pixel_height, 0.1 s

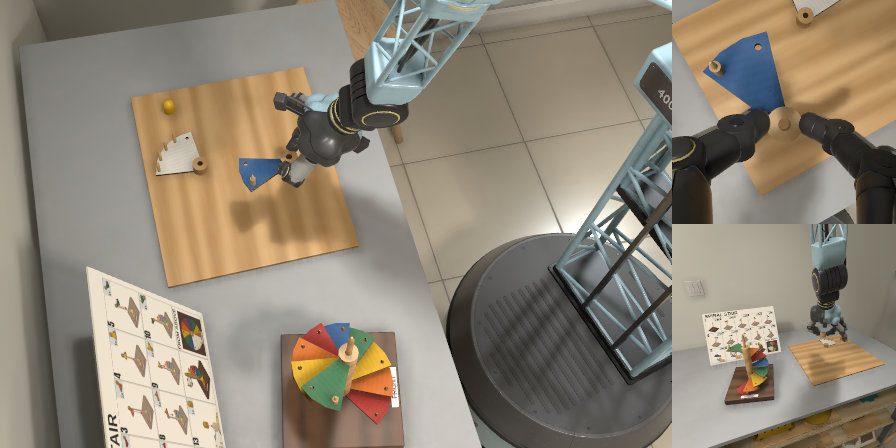R -2 1224 785, -44 88 16, 27 -4 96, 22, tips 0 -23 176, 30 99 175, 0 22 178, -30 95 176. Camera 1433, 5 88 47, 100 -6 0

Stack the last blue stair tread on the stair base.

R302175237500477499485t500513496i500500500m500480493r500499500
